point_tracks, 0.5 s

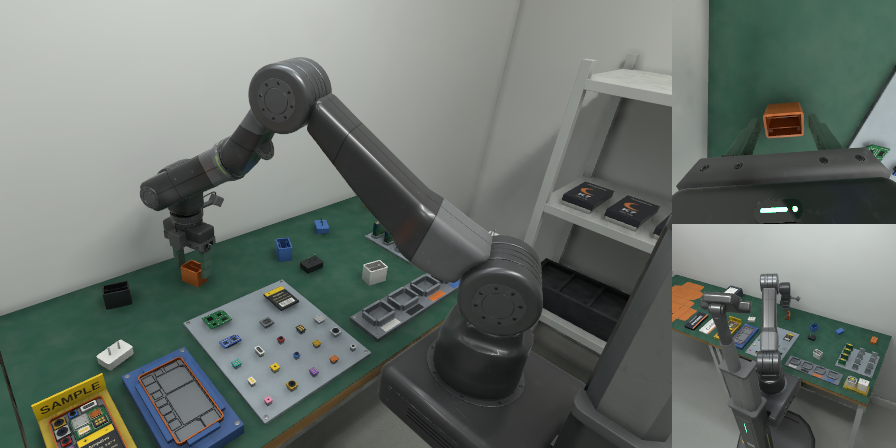R -336 102 1018, -6 87 49, 88 28 -38, 68. Base. Camera 643, 6 -87 -48
0: (187.0, 221.7, 0.959)
1: (178.3, 260.3, 1.034)
2: (206.7, 272.2, 1.001)
base: (0.000, 0.000, 0.000)

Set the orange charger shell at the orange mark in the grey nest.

0: (187.4, 223.0, 0.960)
1: (182.8, 263.0, 1.030)
2: (202.4, 271.5, 1.007)
